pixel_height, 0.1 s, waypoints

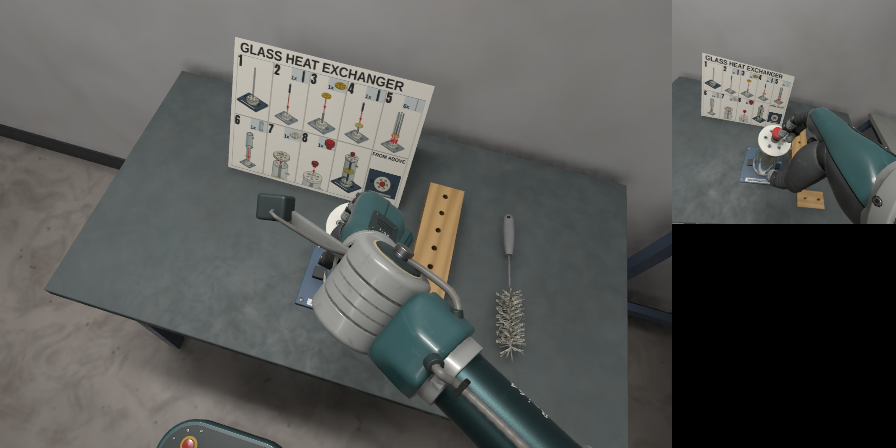R 27 514 243, -29 94 18, 52 0 85, 51, tips 15 14 125, 24 80 126, 7 80 126, -10 40 66, -21 39 60. Base. Camera 918, 4 89 46, 100 -4 0

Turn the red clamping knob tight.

done
